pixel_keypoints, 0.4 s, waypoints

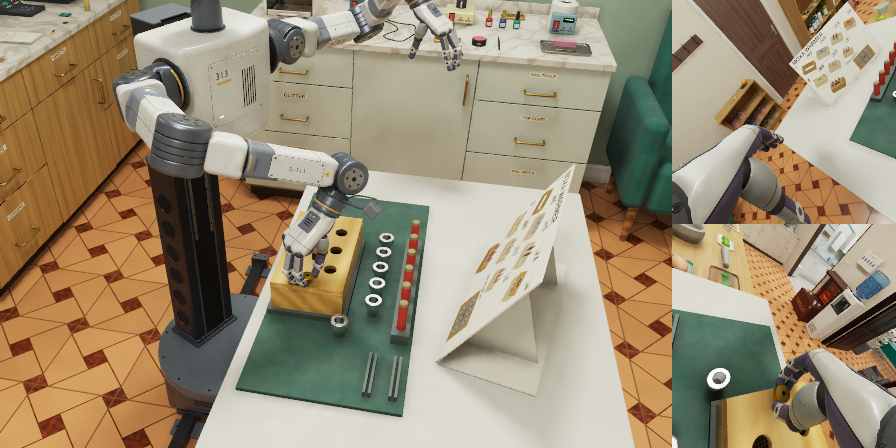R -56 105 1302, -2 81 58, -77 36 -53, 19, tips 14 31 124, 24 64 125, 6 65 125, -10 43 56, -22 42 51. L 244 -419 1655, -2 81 58, -78 -37 50, 96, tips 15 12 123, 21 -106 124, 4 -106 125, -13 -107 122, -28 -104 102. Base. Camera 1810, 2 -81 -58

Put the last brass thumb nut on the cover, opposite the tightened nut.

R471504501480569502463583500t500496501i500504501m500503500r500500500l500500500 L599185500 B500500500
